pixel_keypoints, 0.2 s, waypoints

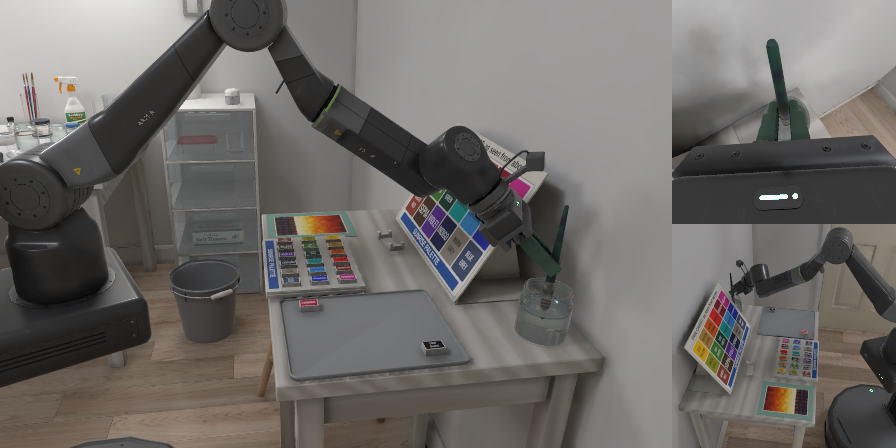R 329 61 815, 68 73 7, -30 36 -88, 13. Base. Camera 1292, 2 -92 -39

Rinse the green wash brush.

R661485505712563503713575509 B500500500
